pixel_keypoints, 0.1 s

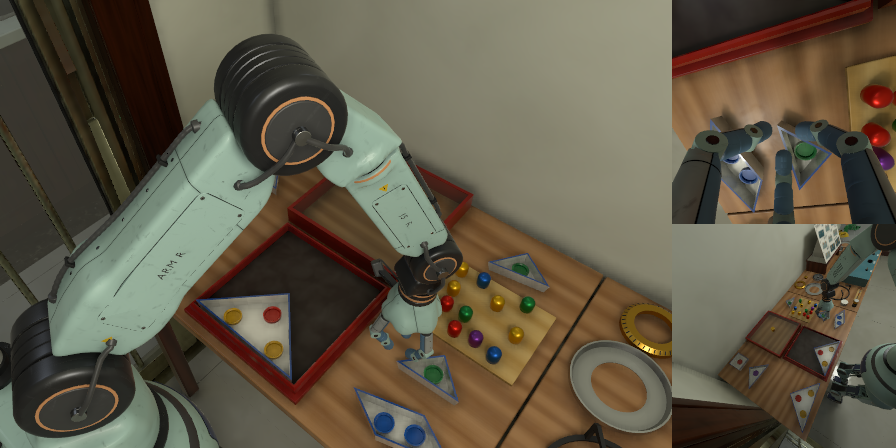R 115 205 949, -6 68 73, 99 -4 11, 28, tips 0 -22 147, 19 11 147, -19 10 147. Base. Camera 920, -1 -66 -75

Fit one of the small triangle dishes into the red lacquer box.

R606630488583689490607686489t500500500i500500500m500500500 B500500500
